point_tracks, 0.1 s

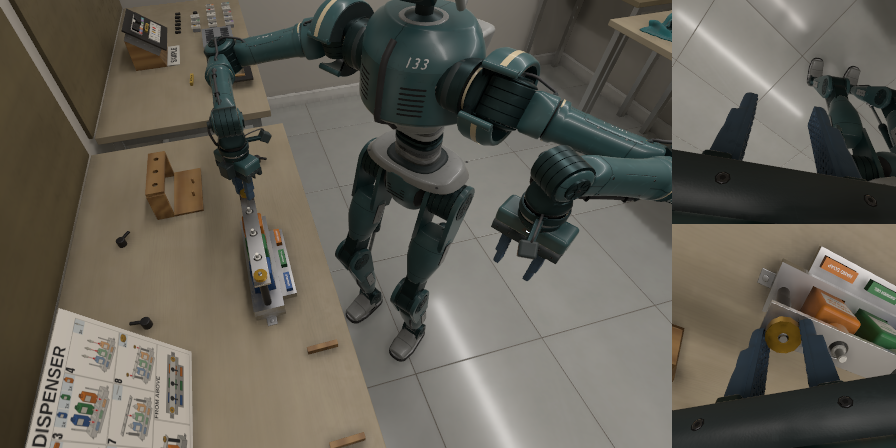R -234 -83 1029, 1 67 74, 80 44 -41, 28. L 313 70 704, 2 66 75, -71 -52 48, 46. Base. Camera 1687, -2 -67 -74
0: (234.6, 153.4, 0.940)
1: (237.4, 187.0, 1.039)
2: (250.5, 194.6, 1.019)
10: (537.9, 216.6, 0.615)
11: (496.6, 252.4, 0.720)
12: (531.1, 273.6, 0.689)
base: (0.000, 0.000, 0.000)

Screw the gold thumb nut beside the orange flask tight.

0: (234.4, 153.8, 0.941)
1: (240.2, 185.7, 1.044)
2: (248.2, 195.8, 1.018)
10: (537.8, 216.5, 0.615)
11: (496.5, 252.3, 0.720)
12: (531.0, 273.5, 0.689)
